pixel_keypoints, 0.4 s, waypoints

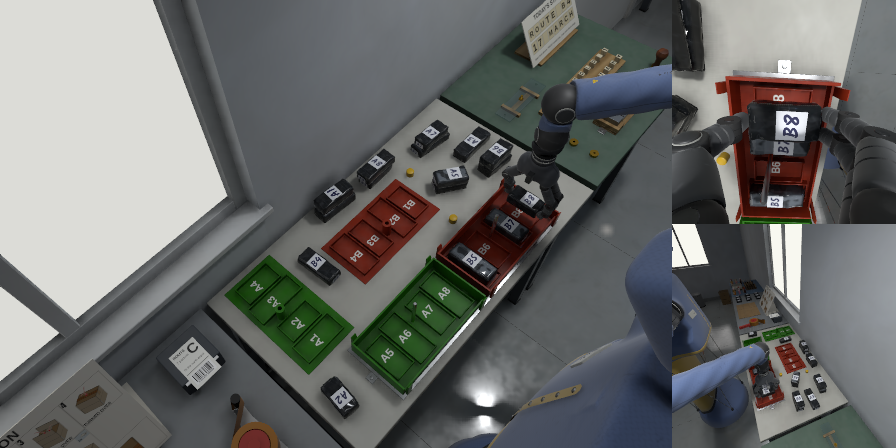R 530 -71 1560, 6 54 84, 72 56 -41, 90, tips 0 -56 177, 15 57 178, -15 57 178. Base. Camera 1402, -6 -53 -84

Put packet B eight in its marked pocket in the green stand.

R697432520672457516700484521t500510499i500492500m500492500 B500500500
